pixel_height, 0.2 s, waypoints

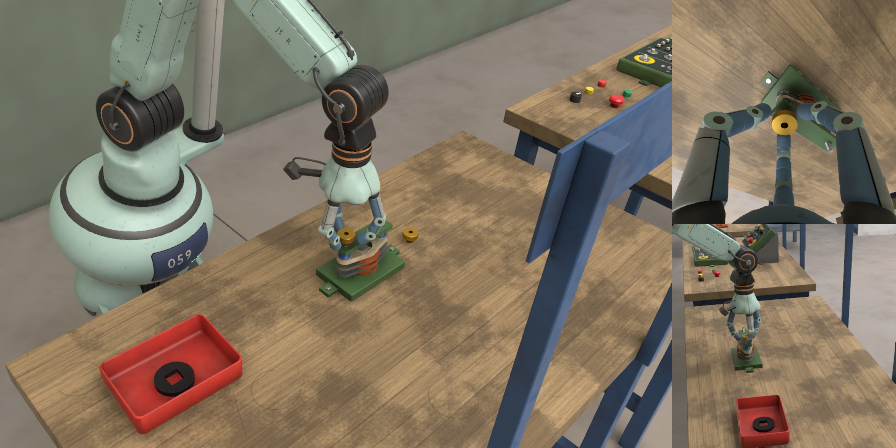R 47 683 851, 0 100 0, 61 0 79, 35, tips 0 -25 147, 22 13 146, -22 12 146. Base. Camera 791, 3 61 79, 100 -5 0

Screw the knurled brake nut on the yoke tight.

R344234107500446500495t500505500i496498500m504498500 B501500500
